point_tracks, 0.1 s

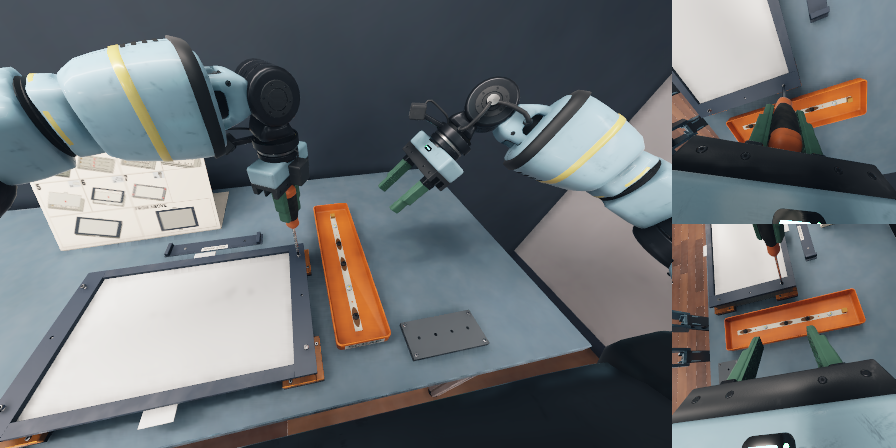R 112 -59 456, -64 62 46, -18 -70 69, 62. L -91 -28 446, 1 71 71, 36 -66 66, 29. Base. Head -10 45. Camera 493, 0 -71 -70
0: (440.4, 148.7, 0.401)
1: (397.6, 207.2, 0.428)
2: (383.6, 182.7, 0.485)
10: (277.8, 153.1, 0.361)
11: (295.0, 201.7, 0.462)
12: (282.8, 217.0, 0.430)
base: (0.000, 0.000, 0.000)
head: (-0.178, 0.780)

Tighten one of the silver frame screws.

0: (440.2, 148.8, 0.402)
1: (397.5, 207.2, 0.428)
2: (383.5, 182.8, 0.485)
10: (278.5, 154.5, 0.362)
11: (293.6, 208.0, 0.451)
12: (284.8, 212.3, 0.442)
